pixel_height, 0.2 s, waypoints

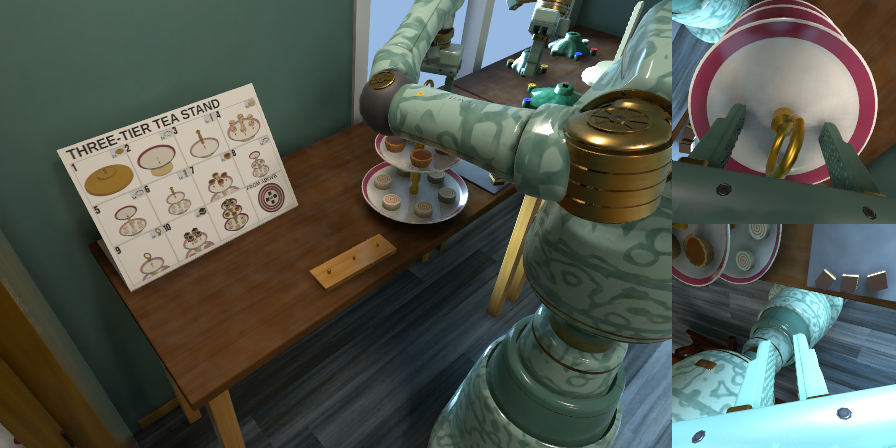R 423 458 1002, -21 91 -37, 46 42 78, 18. L 183 479 904, 0 100 -1, -92 0 40, 68. Base. Camera 752, 0 67 74, 100 0 0

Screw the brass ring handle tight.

R529070294500500500500 L425099276501441500500 B500500500
